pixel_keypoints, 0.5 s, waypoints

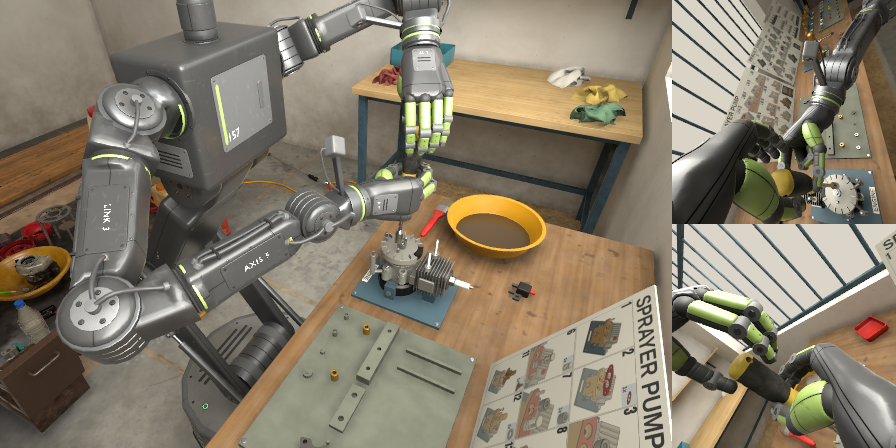R 127 -96 752, 31 -47 82, 95 21 -24, 19, tips 15 33 124, 23 68 125, 6 66 125, -10 43 56, -22 42 51. L 123 -143 710, 2 80 60, -1 -60 80, 58, tips 15 -11 124, 21 -83 125, 4 -83 125, -12 -84 122, -28 -86 109. Base. Camera 1476, -2 -80 -60

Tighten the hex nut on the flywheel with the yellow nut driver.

R557462499564414495578418499t503524491i499487496m500487495r500500500l500500500 L579258502569353505576386499t500500500i500500500m500500500r500500500l500500500 B500500500
